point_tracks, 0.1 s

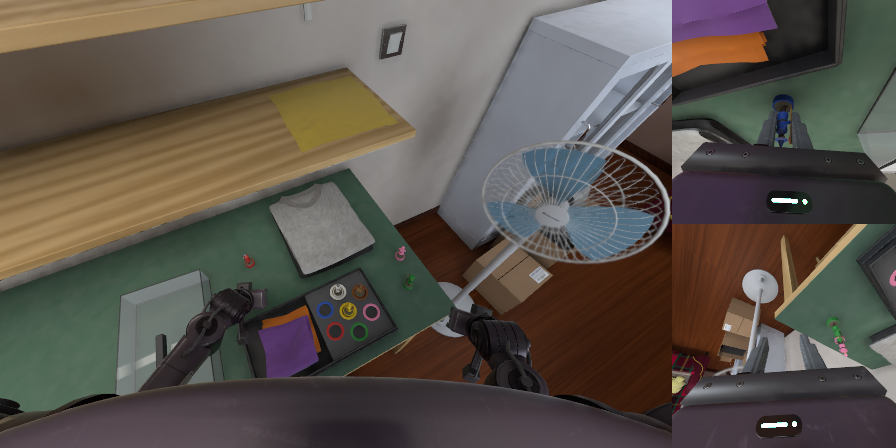R 320 237 673, 16 15 97, -94 -28 20, 44. L -246 215 812, -3 13 99, -100 6 -4, 19. Base. Head 0 54. Camera 822, 0 -58 -81
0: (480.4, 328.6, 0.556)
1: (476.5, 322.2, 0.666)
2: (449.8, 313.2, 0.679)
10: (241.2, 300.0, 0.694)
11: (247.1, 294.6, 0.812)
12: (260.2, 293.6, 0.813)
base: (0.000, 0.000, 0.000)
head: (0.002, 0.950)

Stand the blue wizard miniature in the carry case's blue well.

0: (480.3, 328.6, 0.556)
1: (476.4, 322.2, 0.666)
2: (449.8, 313.2, 0.679)
10: (240.4, 299.2, 0.688)
11: (249.7, 293.5, 0.807)
12: (256.5, 293.1, 0.807)
head: (0.004, 0.951)
